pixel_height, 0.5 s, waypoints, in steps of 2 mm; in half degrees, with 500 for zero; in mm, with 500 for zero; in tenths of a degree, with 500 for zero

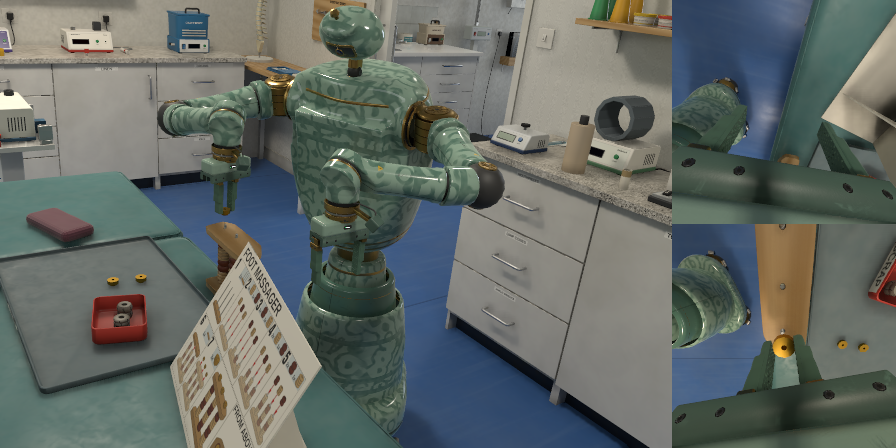R -219 549 1428, -1 100 0, -68 -1 -73, 24. L 48 567 1158, 1 100 -1, -82 0 -57, 88. Base. Camera 1463, 3 37 93, 100 -8 0

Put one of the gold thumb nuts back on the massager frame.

R224215445500500500496 L335271448 B500500500
